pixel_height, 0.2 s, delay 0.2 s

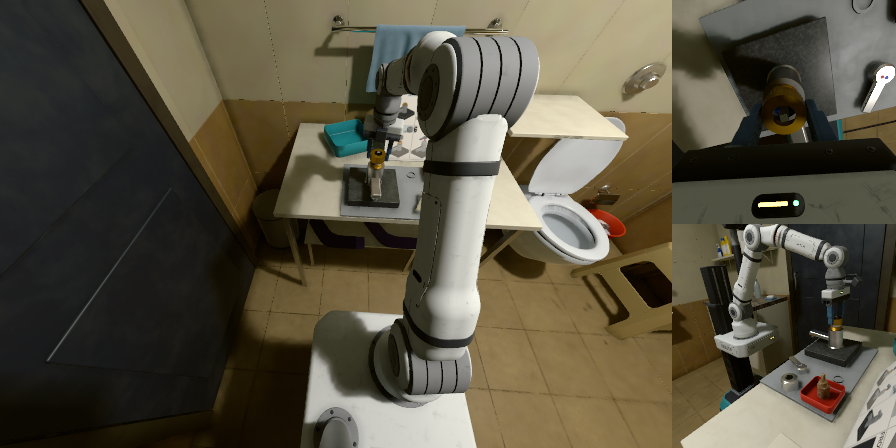R 139 460 625, 0 100 0, 97 0 -26, 49. Base. Camera 622, 0 80 60, 100 0 0

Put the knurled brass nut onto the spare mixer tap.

R377156154500500500490
